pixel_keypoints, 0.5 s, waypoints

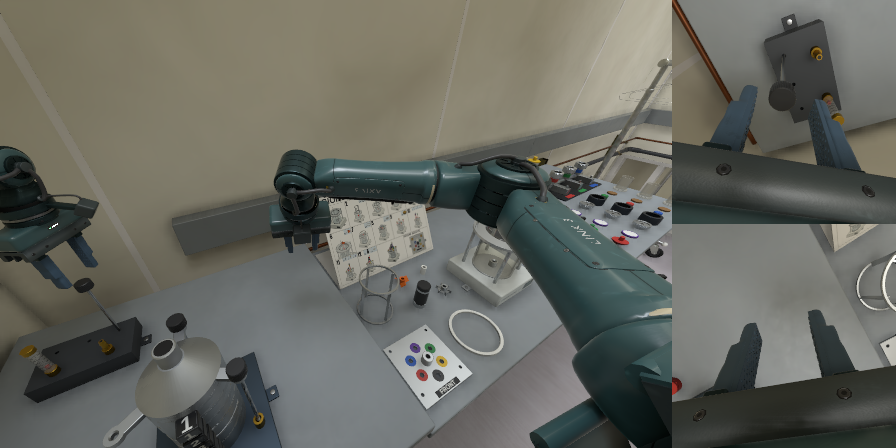R -74 47 555, -7 59 81, 98 -10 15, 42. L -501 92 483, 1 84 55, -5 55 -83, 46. Base. Camera 573, 0 -83 -56

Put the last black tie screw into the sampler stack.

R463480500 L198490506224588505254551505 B500500500
